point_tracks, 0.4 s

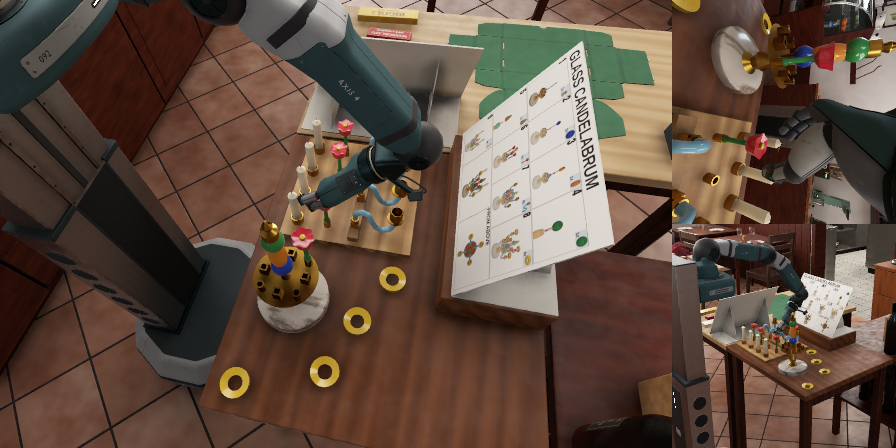R -24 -64 796, -33 -5 94, -82 50 -26, 53, tips 15 12 124, 21 81 125, 4 81 125. Base. Camera 799, -5 -52 -86
0: (344.3, 189.2, 0.682)
1: (338.3, 182.3, 0.805)
2: (307.8, 199.9, 0.786)
3: (0.015, 0.012, 0.124)
4: (0.021, 0.081, 0.125)
5: (0.004, 0.081, 0.125)
base: (0.000, 0.000, 0.000)

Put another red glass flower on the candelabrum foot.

0: (344.5, 199.4, 0.707)
1: (338.7, 191.0, 0.830)
2: (309.2, 208.3, 0.811)
3: (0.016, 0.012, 0.124)
